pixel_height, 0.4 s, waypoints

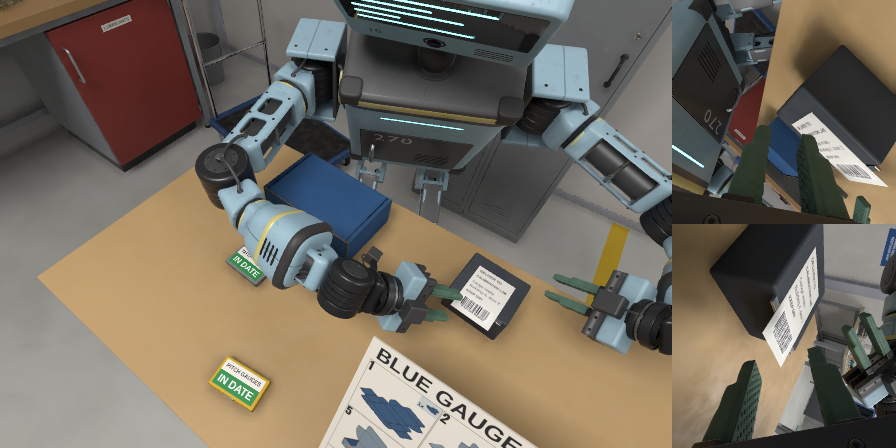R 211 604 298, 88 46 10, 38 -82 43, 38. L 403 577 319, -44 55 71, -47 52 -71, 22. Base. Camera 712, 2 79 62, 100 -3 0

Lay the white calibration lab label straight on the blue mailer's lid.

R465307088500500500500 L557287136 B500500500
